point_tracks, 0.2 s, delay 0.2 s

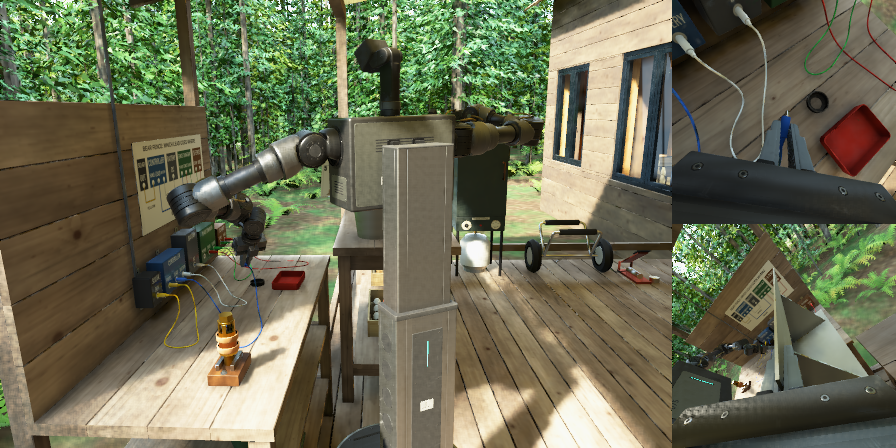R 311 -364 2005, -94 33 2, 12 29 95, 3. L -330 140 1741, -28 72 64, 83 -15 54, 11. Base. Camera 1471, -3 -97 -23
0: (436.7, 126.2, 2.003)
1: (409.6, 134.5, 1.994)
2: (409.4, 137.0, 2.016)
10: (249.6, 238.4, 1.665)
11: (248.2, 260.7, 1.750)
12: (240.1, 262.4, 1.733)
base: (0.000, 0.000, 0.000)

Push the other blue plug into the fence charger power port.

0: (436.7, 126.5, 2.004)
1: (409.4, 134.5, 1.996)
2: (409.2, 136.7, 2.015)
10: (247.2, 237.5, 1.696)
11: (242.7, 258.7, 1.779)
12: (237.7, 259.9, 1.766)
